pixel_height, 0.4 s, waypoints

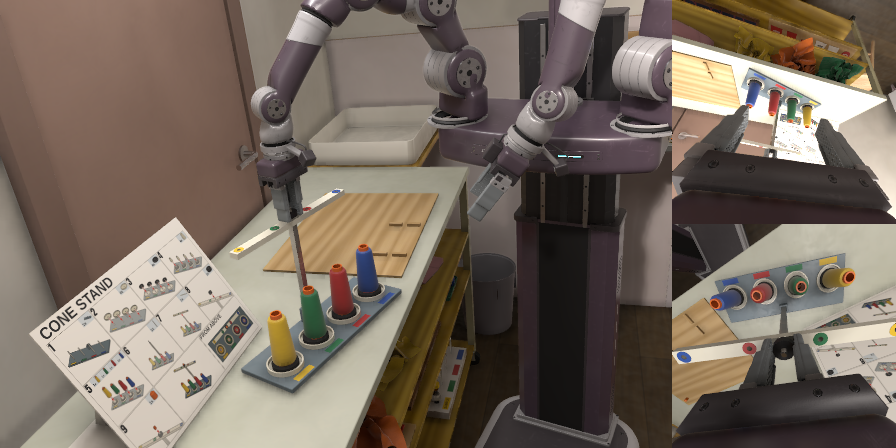R -164 515 1201, 0 100 0, -60 0 -80, 28. L 202 500 1110, -58 80 14, -23 -1 -97, 94. Base. Camera 795, -6 42 91, 99 13 0

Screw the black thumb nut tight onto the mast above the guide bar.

R289211280500603500496 L477200295 B500500500
